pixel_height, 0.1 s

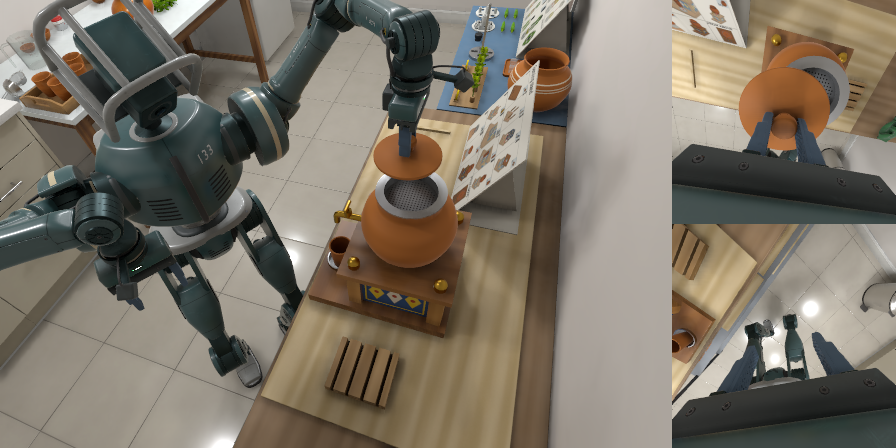R -386 647 391, 1 100 0, -84 1 -55, 74. L 85 531 615, 0 100 1, -35 1 -94, 31. Base. Camera 955, -7 78 63, 100 9 0

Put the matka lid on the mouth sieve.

R159290308500500500500 L410161416499500499469 B500500500
